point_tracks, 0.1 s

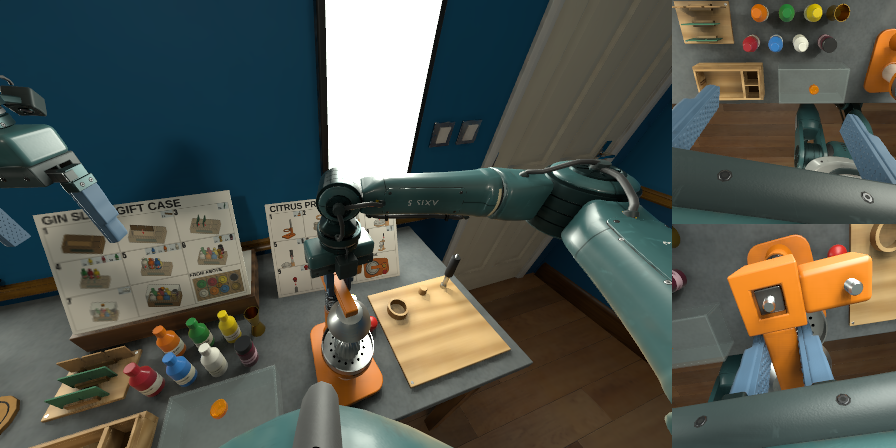R 5 123 442, 0 79 61, 94 -21 27, 24. L -338 11 277, 0 79 61, 100 -4 4, 110. Base. Camera 619, 0 -80 -60
0: (337.9, 240.2, 0.369)
1: (326.9, 288.7, 0.436)
2: (347.8, 282.4, 0.448)
10: (-35.6, 130.3, 0.204)
11: (116.9, 229.7, 0.280)
12: (6.3, 233.6, 0.274)
base: (0.000, 0.000, 0.000)

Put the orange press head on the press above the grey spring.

0: (338.1, 244.9, 0.375)
1: (333.0, 290.1, 0.446)
2: (342.3, 287.2, 0.451)
10: (-36.5, 130.3, 0.204)
11: (116.5, 229.8, 0.280)
12: (5.8, 233.8, 0.274)
